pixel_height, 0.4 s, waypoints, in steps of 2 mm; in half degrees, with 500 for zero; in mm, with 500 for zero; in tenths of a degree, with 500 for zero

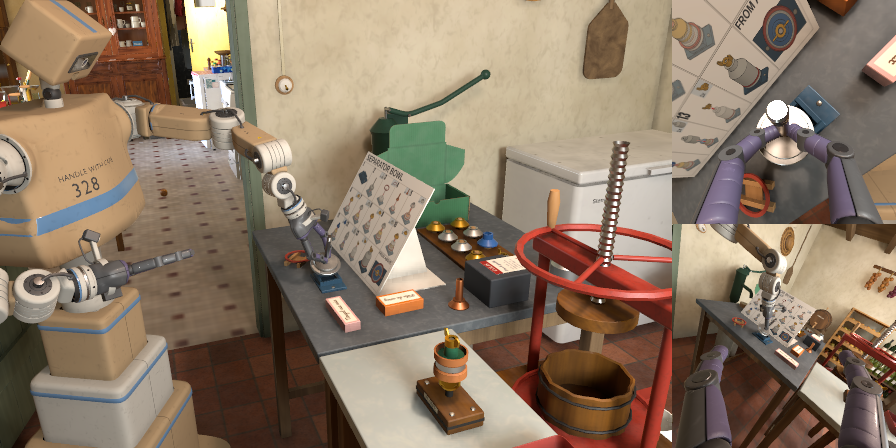R -332 431 966, 68 9 73, 69 -41 -60, 126, tips 0 -74 146, 0 74 147. L -47 598 1337, 44 89 14, -38 33 -87, 4, tips 0 11 145, 0 -10 146. Base. Camera 1492, -1 36 93, 100 3 0

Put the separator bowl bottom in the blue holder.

R166259531500501500500i500500500 L323249456479500491496t500470482i500540471 B500500500
